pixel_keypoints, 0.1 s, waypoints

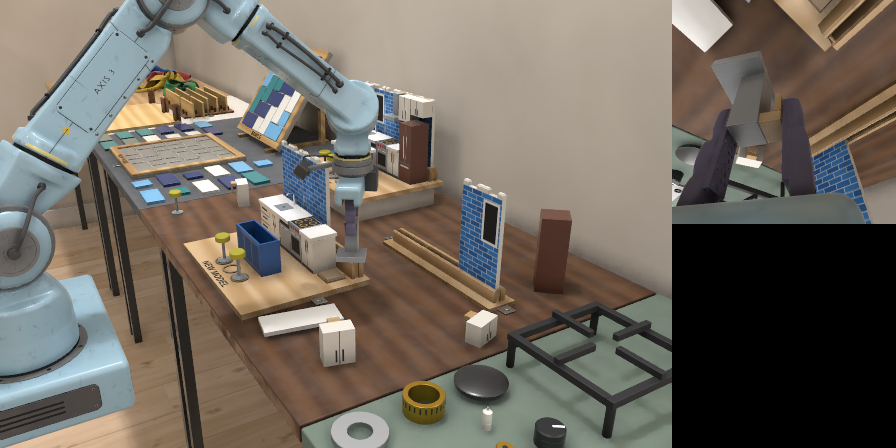R 30 -7 1113, 2 92 38, 13 -38 92, 33. Base. Camera 568, -2 -92 -38

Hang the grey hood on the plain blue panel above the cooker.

R499353528494456532507446522 B500500500
